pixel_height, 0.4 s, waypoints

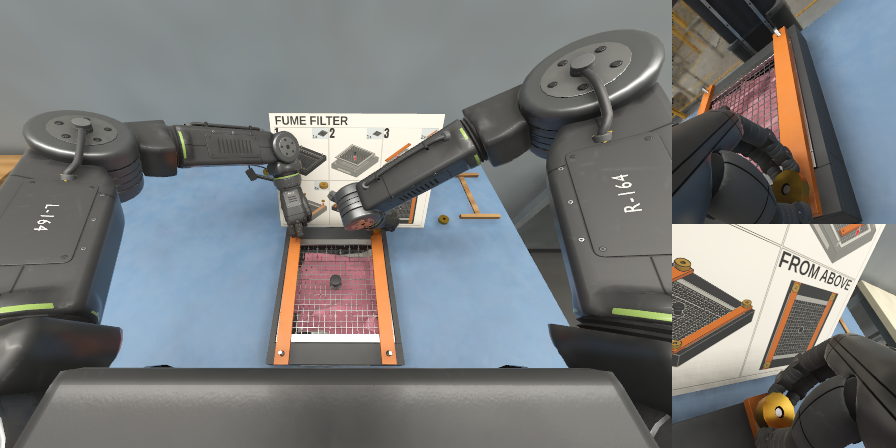R 106 490 326, 0 100 0, 79 0 61, 21, tips 13 21 105, 20 55 106, 5 54 105, -9 36 47, -18 35 43. L -107 490 326, 0 100 0, -32 0 95, 21, tips 13 -22 104, 20 -55 105, 5 -56 105, -8 -36 47, -18 -35 43. Base. Head 0 55. Camera 553, 0 82 57, 100 0 0

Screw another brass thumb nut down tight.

R375227063500497500503t500498500i500502500m499502500r500500500l500500500 L294228063500498500503t500501500i500499500m500499500r500500500l500500500 B500500500
